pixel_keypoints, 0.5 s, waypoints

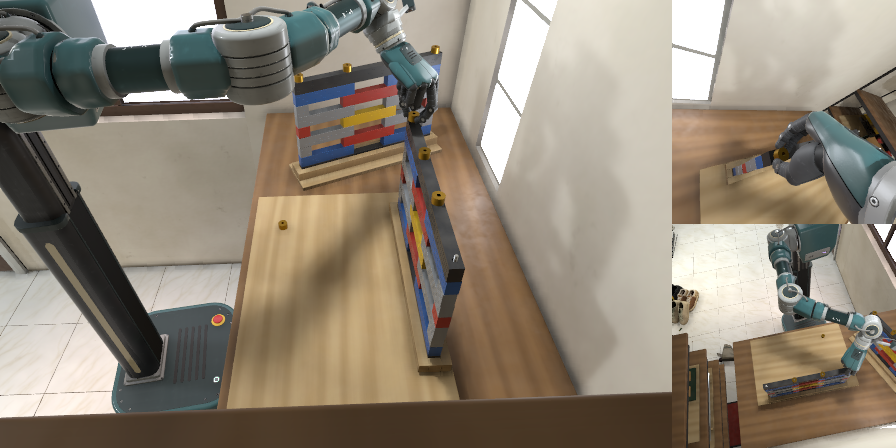R 158 -223 865, 2 72 69, 77 43 -48, 14, tips 15 32 124, 23 60 124, 6 62 125, -10 42 57, -22 41 51. Base. Camera 743, -2 -72 -70

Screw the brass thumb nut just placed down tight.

R583244501569327505584339496t500498500i500502500m500501500r500500500l500499501 B500500500
